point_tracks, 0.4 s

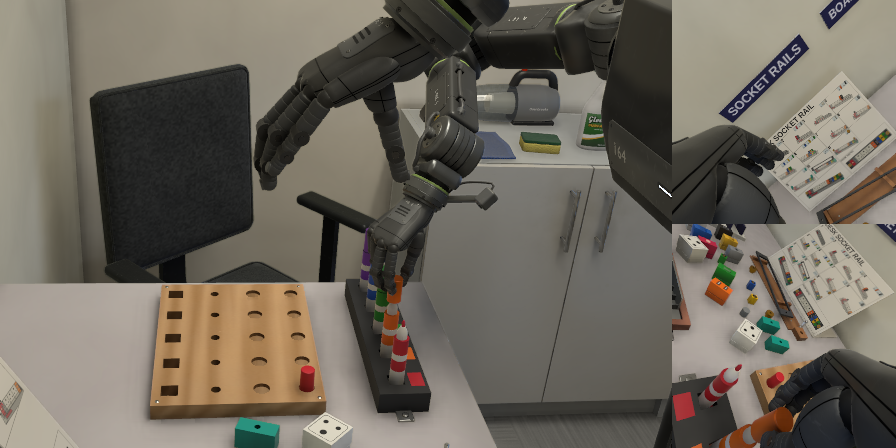R 83 81 1157, -8 90 44, -74 24 -63, 14, tips 12 26 105, 20 53 105, 6 52 106, -9 34 52, -18 34 47. L -1 -41 622, -7 90 44, 99 1 15, 81, tips 13 10 103, 18 -89 104, 3 -90 105, -11 -90 102, -24 -88 86. Base. Camera 720, 7 -90 -43
0: (404.5, 202.9, 1.105)
1: (403.1, 278.0, 1.167)
2: (386.3, 285.0, 1.146)
3: (0.012, 0.026, 0.105)
4: (0.020, 0.053, 0.105)
5: (0.006, 0.052, 0.106)
6: (-0.009, 0.034, 0.052)
7: (-0.018, 0.034, 0.047)
10: (346.8, 4.8, 0.570)
11: (400.2, 168.8, 0.629)
12: (266.6, 166.5, 0.614)
13: (0.013, 0.010, 0.103)
14: (0.018, -0.089, 0.104)
15: (0.003, -0.090, 0.105)
16: (-0.011, -0.090, 0.102)
17: (-0.024, -0.088, 0.086)
base: (0.000, 0.000, 0.000)

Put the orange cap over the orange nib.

0: (403.0, 217.2, 1.113)
1: (401.2, 291.1, 1.176)
2: (385.3, 297.9, 1.156)
7: (-0.018, 0.033, 0.047)
10: (346.7, 4.7, 0.570)
11: (400.2, 168.7, 0.629)
12: (266.6, 166.5, 0.614)
